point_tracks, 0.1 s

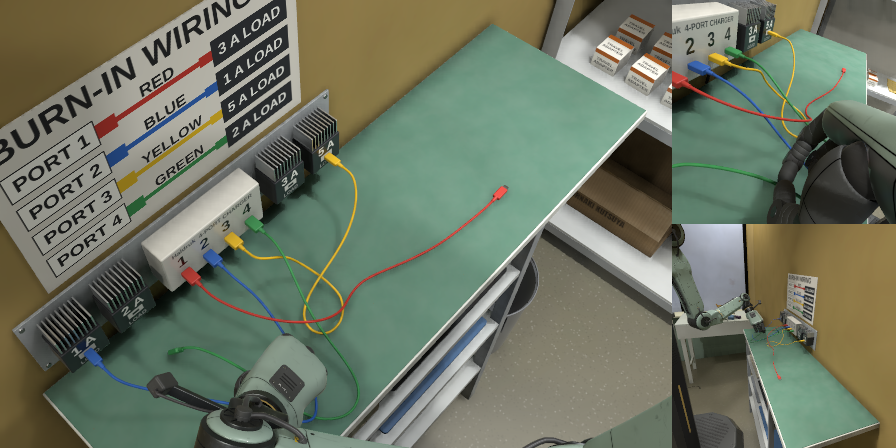R -95 204 942, -27 36 89, 63 -64 44, 0, tips 24 49 128, 26 64 130, 8 54 75, -14 52 68. Base. Camera 928, 0 -57 -82
0: (279.6, 365.8, 0.835)
1: (255.6, 389.0, 0.938)
2: (266.2, 377.5, 0.947)
3: (0.024, 0.049, 0.128)
4: (0.026, 0.064, 0.130)
5: (0.008, 0.054, 0.075)
6: (-0.014, 0.052, 0.068)
base: (0.000, 0.000, 0.000)

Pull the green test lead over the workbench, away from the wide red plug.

0: (299.8, 379.4, 0.830)
1: (270.3, 398.3, 0.933)
2: (281.2, 386.4, 0.942)
3: (0.024, 0.057, 0.124)
4: (0.027, 0.056, 0.125)
base: (0.000, 0.000, -0.001)
